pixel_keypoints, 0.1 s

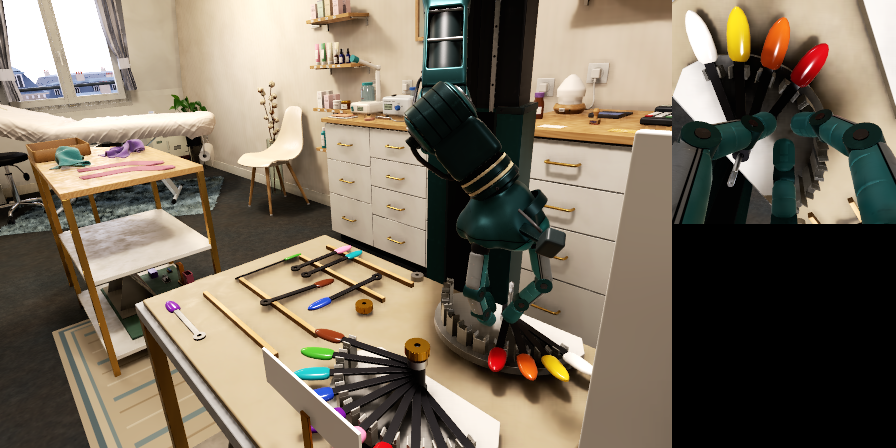R 197 105 533, 6 95 31, -93 -6 35, 15, tips 0 -16 152, 13 8 152, -14 8 152. Base. Camera 377, -6 -93 -35

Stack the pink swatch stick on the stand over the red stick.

R646472542660617501631617487t500500500i499499500m500500500 B500500500
